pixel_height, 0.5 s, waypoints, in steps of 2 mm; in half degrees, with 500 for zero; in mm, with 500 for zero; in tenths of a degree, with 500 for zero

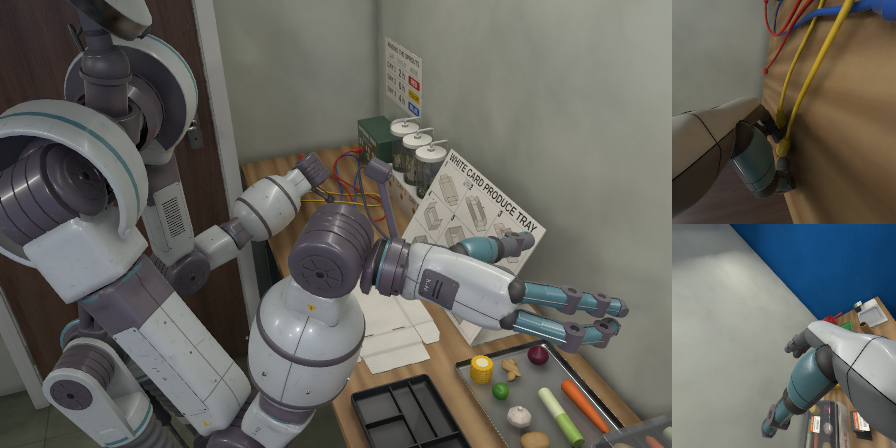R 221 406 527, 91 21 35, 35 2 -94, 119, tips 21 -14 152, 30 130 154, 6 130 155. L -237 925 1632, -67 74 8, -8 3 -100, 15, tips 24 -33 132, 26 -82 134, 9 -54 92. Base. Camera 1730, -3 53 85, 100 6 0

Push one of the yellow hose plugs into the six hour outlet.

R560274662t500500500i500500500m500500500 L277203402500500500499t501501501i499498501m500500501
